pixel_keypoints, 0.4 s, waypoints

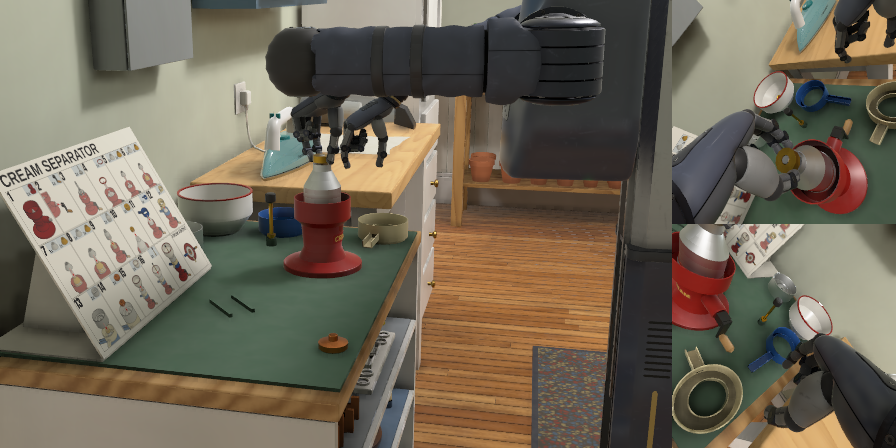R 58 -132 1781, 0 96 27, -98 6 -21, 36, tips 15 12 124, 15 82 125, 7 44 75, -10 40 65, -22 39 59. L -24 -127 1538, 1 97 26, 63 20 -75, 27, tips 16 -26 124, 24 -68 125, 6 -69 125, -10 -40 63, -21 -39 57. Base. Camera 517, 0 -96 -27

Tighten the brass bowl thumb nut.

R525322500536405500514407501t501500500m500500499r500500500l500500500 L485298500485399502486394499t500491498i499504499m500506499r500500496l500499496 B500500500
